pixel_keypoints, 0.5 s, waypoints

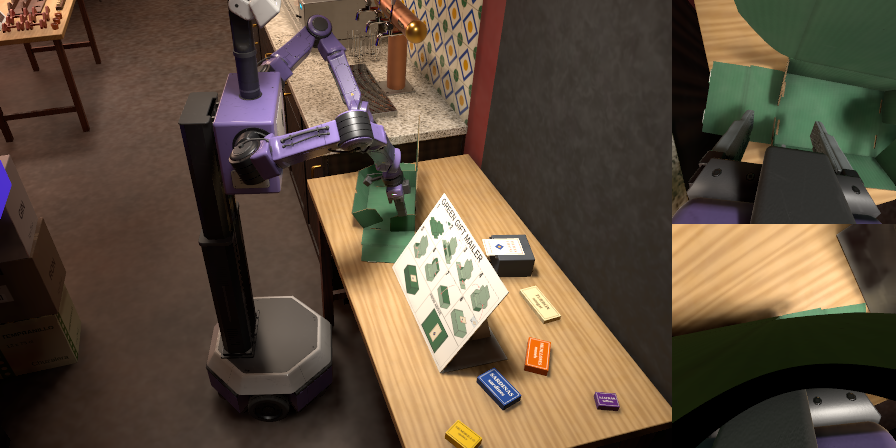R 220 -40 1949, 28 77 57, -13 62 -77, 0. L 179 -234 2135, 47 73 50, -13 62 -78, 82. Base. Camera 1279, -3 -78 -62

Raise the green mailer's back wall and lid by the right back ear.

R558439501 L534363502548412505549392500 B500500500
